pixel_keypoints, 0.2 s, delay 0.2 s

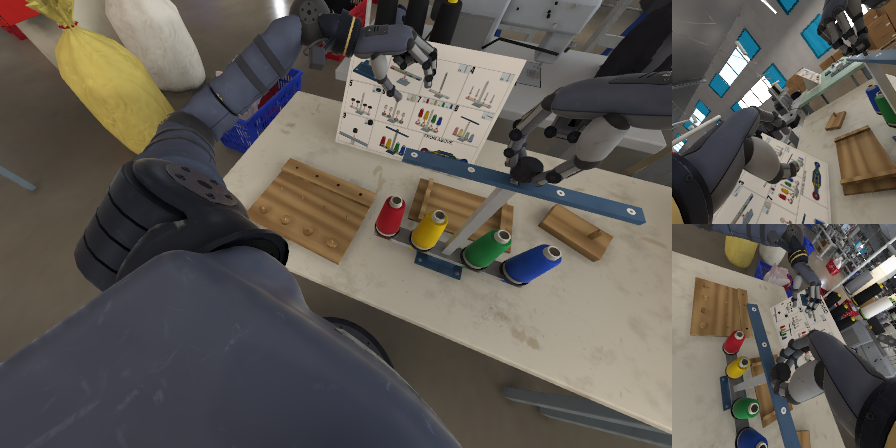R 256 -76 317, 0 48 87, -43 -79 44, 24, tips 15 27 124, 23 65 125, 6 66 125, -10 42 56, -22 42 51. L 151 -273 480, 60 47 65, -78 19 59, 44, tips 15 -17 125, 24 -77 125, 6 -76 125, -10 -40 66, -22 -39 60. Base. Head 44 60. Camera 558, 0 -50 -87

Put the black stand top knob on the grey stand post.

R776288536696431535679409514t502513496i499493498m500494498r500499501l500500500 L546206500558308504592281496t500500500i500500500r500500500l500500500 B500500500 E499500
